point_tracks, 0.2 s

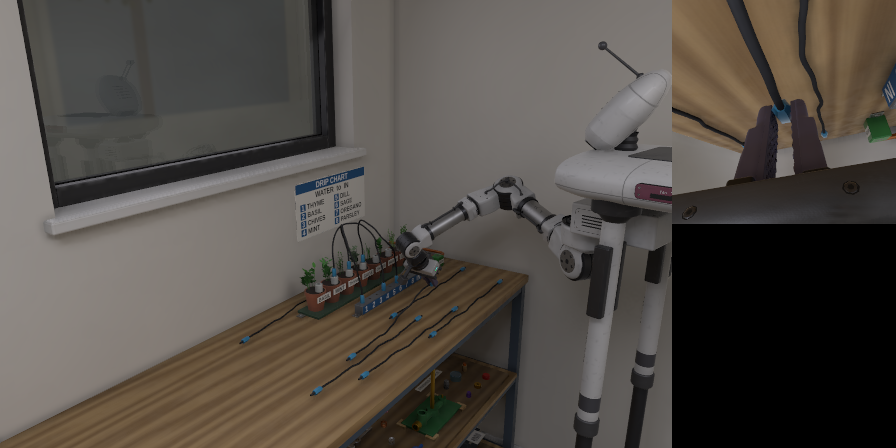R 326 196 1901, 45 59 68, -75 -18 64, 13. Base. Camera 1660, -3 -96 -28
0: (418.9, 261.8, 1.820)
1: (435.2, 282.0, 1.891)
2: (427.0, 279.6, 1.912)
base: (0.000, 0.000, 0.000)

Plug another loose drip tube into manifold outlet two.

0: (415.0, 252.7, 1.818)
1: (429.3, 278.0, 1.878)
2: (424.9, 276.2, 1.893)
